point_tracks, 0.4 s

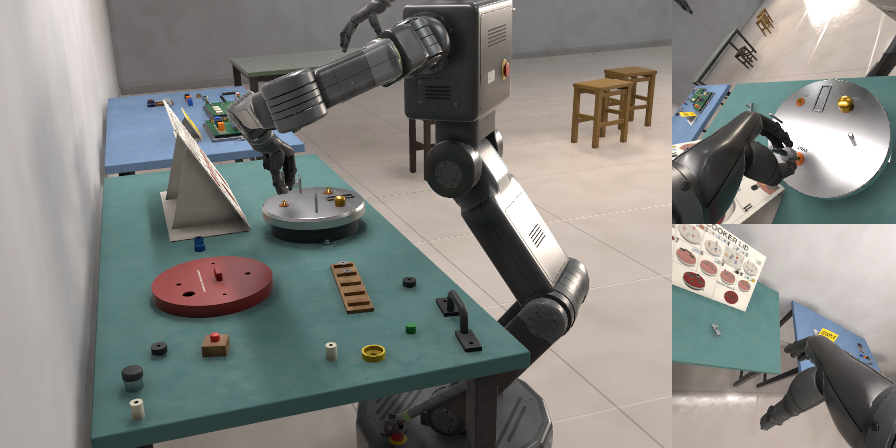R 83 -515 2152, 5 94 34, -99 0 14, 96, tips 15 -12 123, 21 106 124, 4 106 125, -13 107 122, -28 104 102. L -124 -88 1721, 5 94 34, -40 33 -86, 17, tips 16 -30 124, 24 -61 125, 7 -62 125, -11 -43 56, -22 -42 51. Base. Camera 609, -5 -94 -34
0: (362.2, 3.7, 2.111)
1: (383.5, 45.9, 2.144)
2: (343.9, 47.1, 2.160)
3: (0.015, -0.012, 0.123)
4: (0.021, 0.106, 0.124)
5: (0.004, 0.106, 0.125)
6: (-0.013, 0.107, 0.122)
7: (-0.028, 0.104, 0.102)
10: (278.0, 135.0, 1.681)
11: (278.3, 187.7, 1.706)
12: (285.5, 183.2, 1.737)
13: (0.016, -0.030, 0.124)
14: (0.024, -0.061, 0.125)
15: (0.007, -0.062, 0.125)
16: (-0.011, -0.043, 0.056)
17: (-0.022, -0.042, 0.051)
base: (0.000, 0.000, 0.000)

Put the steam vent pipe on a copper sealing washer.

0: (362.2, 3.7, 2.112)
1: (383.4, 45.9, 2.144)
2: (343.9, 47.2, 2.161)
10: (278.1, 138.5, 1.685)
11: (279.9, 190.2, 1.716)
12: (284.2, 187.4, 1.735)
13: (0.017, -0.041, 0.121)
14: (0.023, -0.056, 0.124)
15: (0.006, -0.056, 0.123)
16: (-0.011, -0.044, 0.055)
